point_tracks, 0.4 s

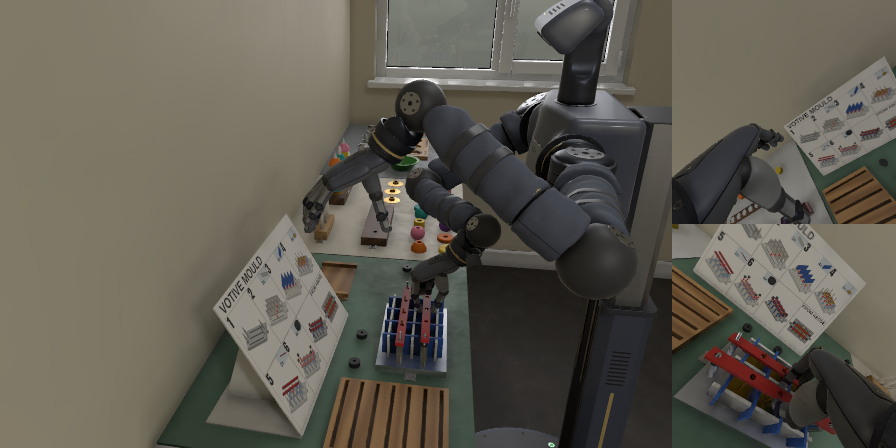R 203 188 1331, -2 91 40, -98 -9 17, 6, tips 15 31 124, 16 59 126, 7 45 63, -10 43 56, -22 42 51. L 21 -2 943, 1 91 41, 98 6 -16, 96, tips 15 12 123, 21 -106 124, 4 -106 125, -13 -107 122, -28 -104 102. Base. Camera 813, -1 -91 -41
0: (429.4, 259.1, 1.282)
1: (430.8, 307.1, 1.328)
2: (419.3, 305.8, 1.333)
3: (0.015, 0.031, 0.124)
4: (0.016, 0.059, 0.126)
5: (0.007, 0.045, 0.063)
6: (-0.010, 0.043, 0.056)
7: (-0.022, 0.042, 0.051)
10: (348.3, 149.7, 0.894)
11: (384.4, 224.2, 0.934)
12: (312.7, 219.6, 0.953)
13: (0.015, 0.012, 0.123)
14: (0.021, -0.106, 0.124)
15: (0.004, -0.106, 0.125)
16: (-0.013, -0.107, 0.122)
17: (-0.028, -0.104, 0.102)
base: (0.000, 0.000, 0.000)

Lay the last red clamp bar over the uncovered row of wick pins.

0: (429.0, 261.6, 1.284)
1: (429.4, 309.2, 1.331)
2: (420.5, 308.2, 1.335)
3: (0.016, 0.043, 0.121)
4: (0.018, 0.046, 0.121)
7: (-0.021, 0.042, 0.050)
